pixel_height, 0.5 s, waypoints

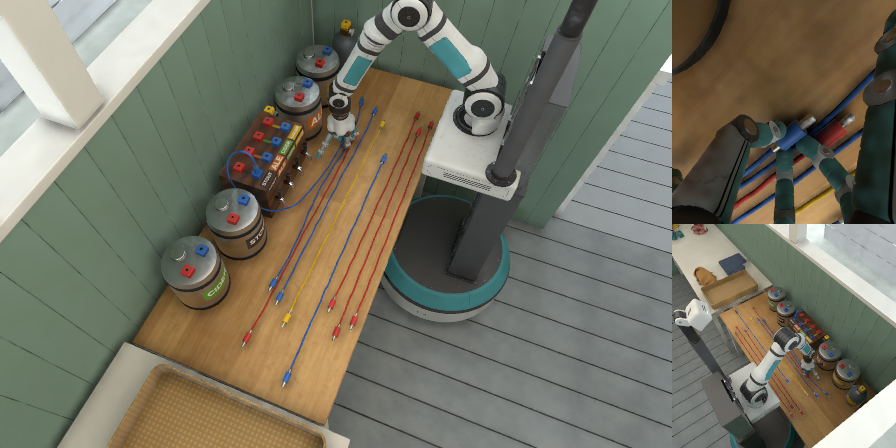R 21 1378 1195, 5 100 8, 86 0 -51, 18, tips 0 -10 146, 111 -36 131, 12 17 146, -11 17 147, -112 -36 130. Base. Camera 1395, 0 86 51, 100 0 0

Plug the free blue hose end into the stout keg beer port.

R341139013501500501501t500532471i488504509m480473477r521469474l511504509 B500500500
